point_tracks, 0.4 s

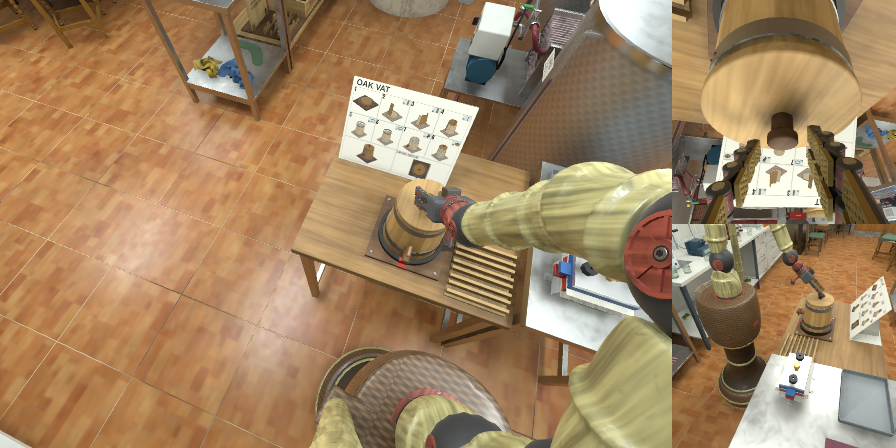R 256 -76 833, 1 -28 96, -100 -1 0, 50. Base. Camera 1764, 0 -44 -90
0: (444.5, 205.1, 0.718)
1: (442.7, 195.0, 0.833)
2: (416.8, 194.8, 0.834)
base: (0.000, 0.000, 0.000)

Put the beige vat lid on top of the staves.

0: (455.4, 198.7, 0.655)
1: (451.8, 188.8, 0.769)
2: (423.7, 188.5, 0.770)
